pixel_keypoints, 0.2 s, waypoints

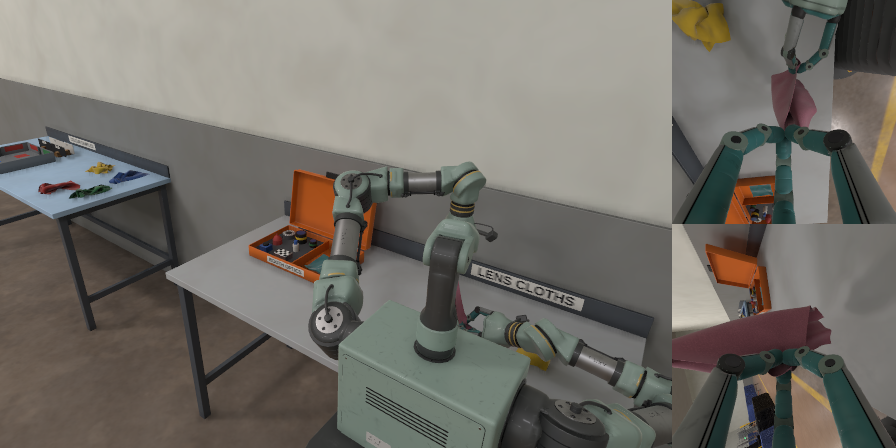R 350 274 1216, -52 6 85, -21 96 -19, 0, tips 0 -9 144, 6 2 143, -7 4 143. L 319 106 1209, -1 90 43, -25 42 -87, 0, tips 0 10 144, 6 -4 143, -5 -3 142. Base. Camera 966, 1 -90 -43

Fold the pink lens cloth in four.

R667657494t500509495i486493491m513492491 L621498505616561503617556503t500489494i489507492m512507492 B500500500
